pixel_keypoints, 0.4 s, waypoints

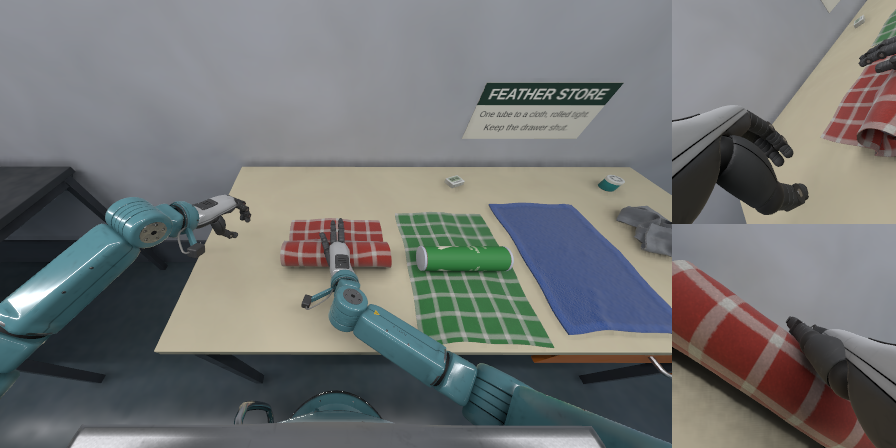R -6 97 661, -11 16 98, 6 -98 16, 29, tips 56 104 74, 27 143 97, 4 153 102. L -253 5 587, 11 46 88, -41 83 -38, 34, tips 15 -22 124, 21 -72 125, 4 -71 125. Base. Head 0 49. Camera 1372, 0 -66 -75

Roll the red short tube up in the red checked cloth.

R502535530497552524499524526t499500501i500500500m500500500 L376464501396516498410487503t500500500i500500500m500501500 B500499500 E502499
